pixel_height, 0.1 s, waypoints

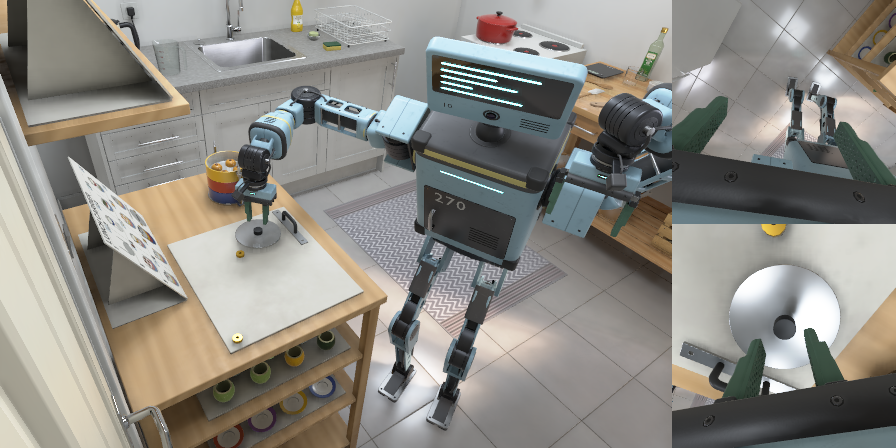R -187 894 1154, 0 100 0, -97 0 25, 41. L 513 535 740, 0 100 0, -85 0 53, 110. Base. Camera 970, 4 62 79, 100 -6 0

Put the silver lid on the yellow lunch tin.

R257221061500500500500 L582217435500500500500 B500500500
